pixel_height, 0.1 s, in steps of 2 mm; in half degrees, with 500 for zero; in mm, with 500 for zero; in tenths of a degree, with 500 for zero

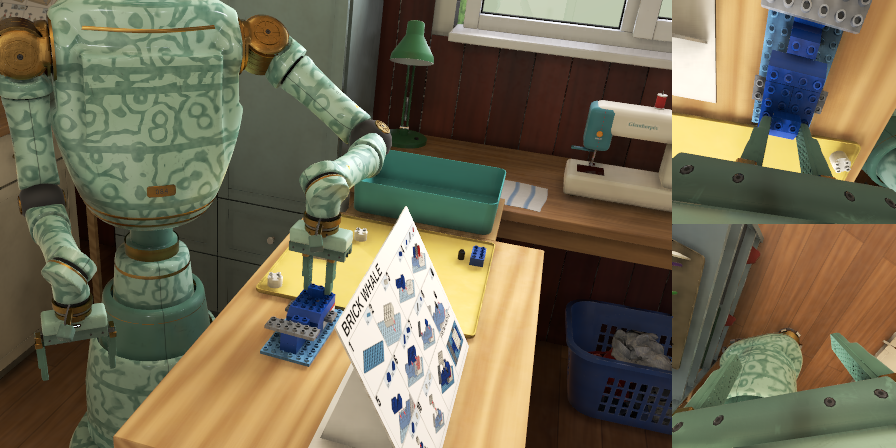R -428 866 1126, 0 100 0, -92 0 -39, 110. L 15 707 1215, 1 100 0, -94 1 33, 32. Base. Camera 1579, 3 43 90, 100 -7 0

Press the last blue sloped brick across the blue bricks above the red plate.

R078365357 L317284436500500500513 B500500500
